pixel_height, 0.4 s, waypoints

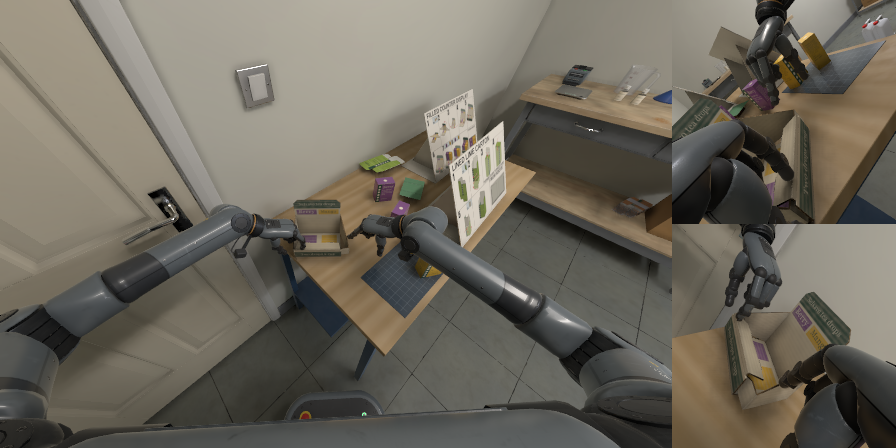R 92 567 427, -19 97 13, -80 -23 55, 63, tips 17 -9 123, 28 98 126, 6 43 75, -13 40 67. L -138 581 417, 17 98 7, -92 18 -35, 24, tips 16 -18 124, 26 -74 125, 6 -44 75, -13 -41 67. Base. Camera 638, 0 75 67, 100 0 0

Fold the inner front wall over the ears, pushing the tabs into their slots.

R366243065501500501495t500507501i500500499m500500499r500500499 L292249045498500503501t500500500i500499501m500500500r500500500 B500500500
